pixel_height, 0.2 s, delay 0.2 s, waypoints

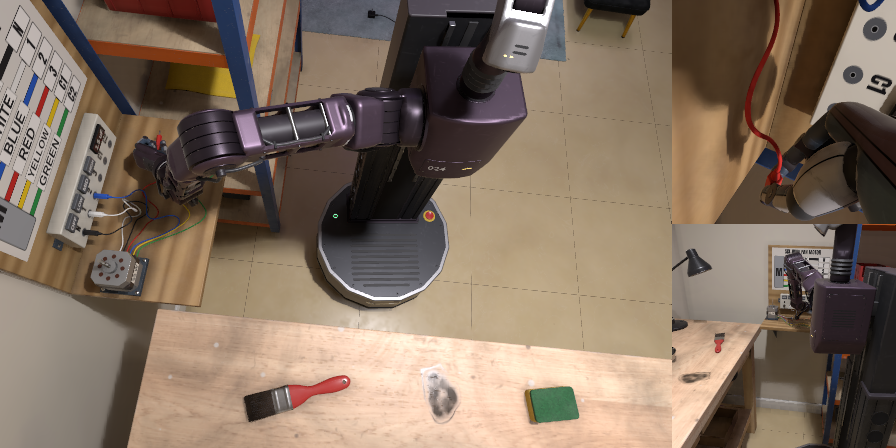R -362 951 515, -2 47 88, -100 3 -4, 1, tips 13 29 105, 13 49 106, 6 37 55, -9 35 48, -18 35 44. Base. Camera 998, 5 94 33, 100 -6 0

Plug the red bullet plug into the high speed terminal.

R147153067509453492499t500506499i501494498m500500501r500500501l500499501 B499499500
